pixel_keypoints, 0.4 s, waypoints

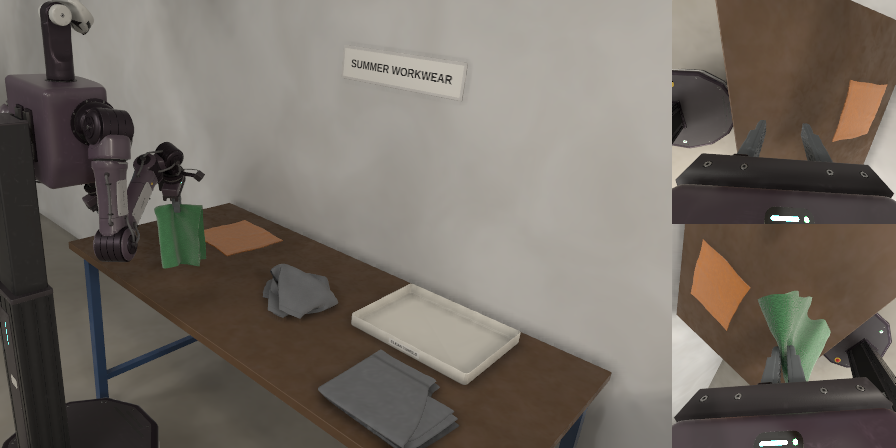R -516 -55 1880, -7 72 69, -3 69 -73, 8. L -791 -24 2059, 24 75 61, 67 -58 45, 50. Base. Camera 1757, 8 -93 -36

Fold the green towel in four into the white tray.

R337431499343471498342477501 L263449499287480499271497499 B512387503
